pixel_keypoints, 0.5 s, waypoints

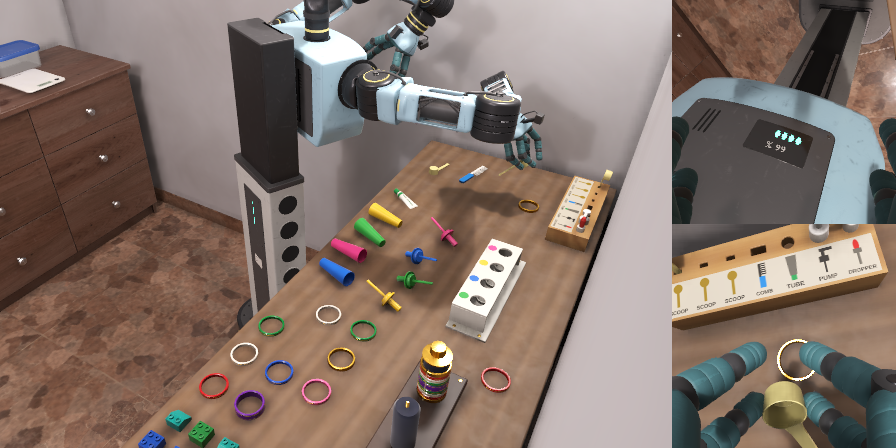R 523 -172 1491, 49 82 31, -64 58 -51, 19, tips 19 -18 131, 19 17 131, -19 19 131, -19 -19 131. L 111 -406 1448, -60 63 49, 45 77 -45, 112, tips 19 66 131, 19 -66 131, -19 -66 131, -19 66 131. Base. Camera 1665, 0 -81 -59

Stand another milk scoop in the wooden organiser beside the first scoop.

R702349512739386487731402487t500500500i500500500m500492497r500509497 L571214500 B500500500
